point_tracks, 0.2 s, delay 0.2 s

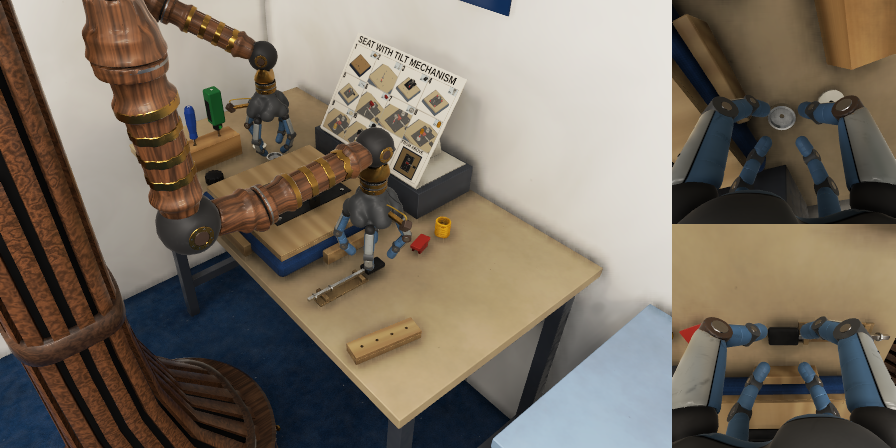R 84 62 1368, 2 78 63, -99 -8 12, 72, tips 0 -46 179, 46 0 179, 0 46 179, -45 0 179. L -197 -244 1779, 2 78 63, -89 -27 36, 62, tips 0 41 179, 41 1 179, 0 -41 179, -40 0 179. Base. Camera 1772, -2 -78 -62
0: (371.7, 208.9, 1.293)
1: (390.0, 250.9, 1.362)
2: (351.2, 247.5, 1.374)
3: (0.000, -0.046, 0.179)
4: (0.046, 0.000, 0.179)
5: (0.000, 0.046, 0.179)
6: (-0.045, 0.000, 0.179)
10: (267.1, 108.1, 1.704)
11: (259.4, 140.5, 1.794)
12: (282.1, 146.4, 1.765)
13: (0.000, 0.041, 0.179)
14: (0.041, 0.001, 0.179)
15: (0.000, -0.041, 0.179)
16: (-0.040, 0.000, 0.179)
base: (0.000, 0.000, 0.000)

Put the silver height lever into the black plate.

0: (373.5, 221.8, 1.309)
1: (391.4, 262.7, 1.378)
2: (353.1, 259.3, 1.390)
6: (-0.046, 0.000, 0.179)
10: (267.1, 108.1, 1.704)
11: (259.5, 140.5, 1.794)
12: (282.1, 146.3, 1.765)
